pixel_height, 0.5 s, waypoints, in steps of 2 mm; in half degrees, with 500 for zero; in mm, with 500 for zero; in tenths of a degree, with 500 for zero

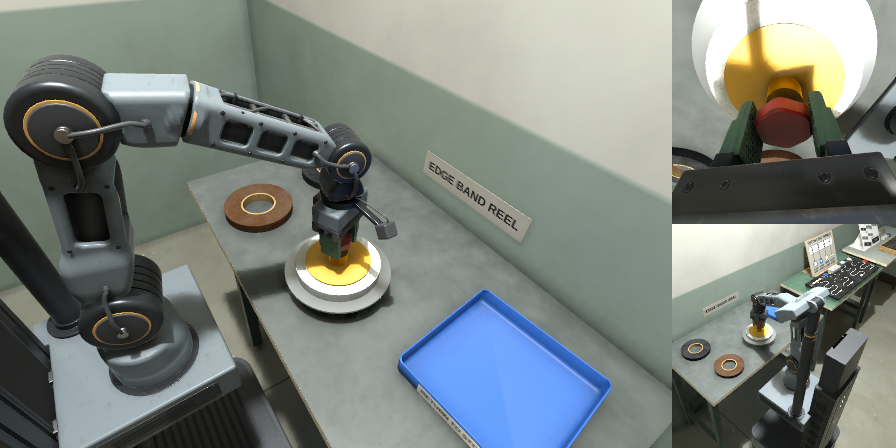R 16 488 495, 0 100 0, -55 0 -83, 45. Base. Camera 1421, 1 67 74, 100 -2 0

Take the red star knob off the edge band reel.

R338236476500499500490 B500500500
